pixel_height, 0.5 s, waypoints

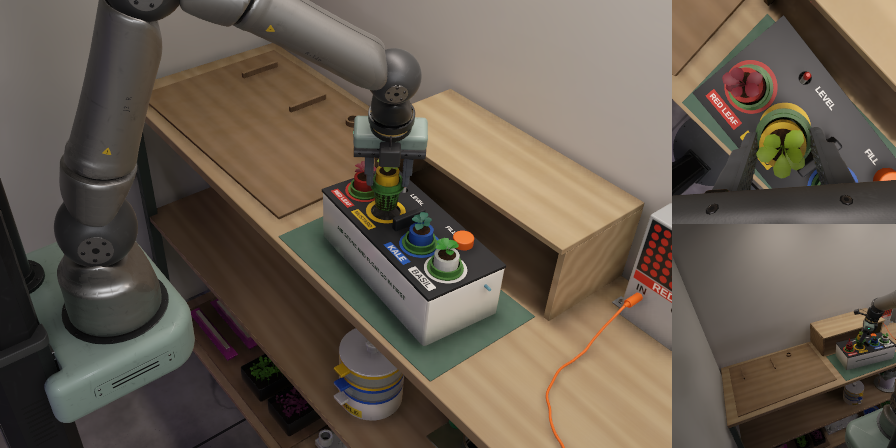R 87 743 1036, 2 97 26, 100 0 -6, 47. Base. Camera 921, 0 63 78, 100 0 0

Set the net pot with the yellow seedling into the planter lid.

R386191149500500501498 B500500500
